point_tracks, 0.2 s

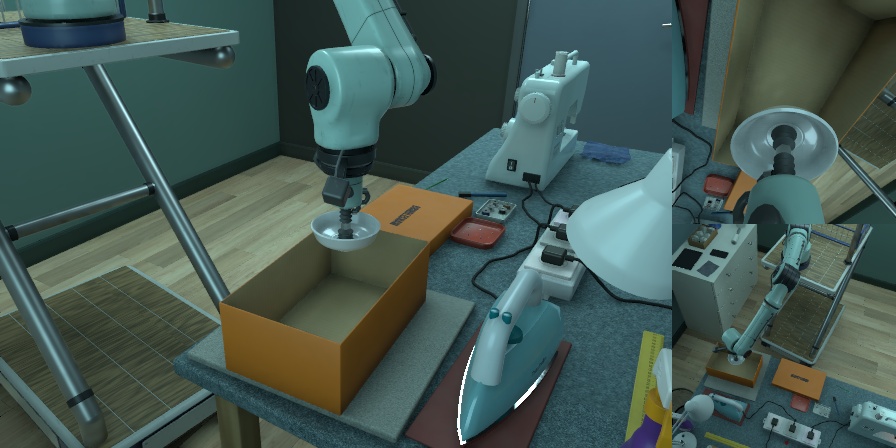R 12 22 715, 0 90 44, -99 5 -9, 0. Camera 477, 0 -90 -44
0: (345.4, 150.1, 0.663)
1: (352.3, 239.8, 0.716)
2: (336.7, 240.5, 0.714)

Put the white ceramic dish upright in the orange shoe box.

0: (336.0, 159.5, 0.657)
1: (343.6, 249.3, 0.710)
2: (327.9, 250.1, 0.708)
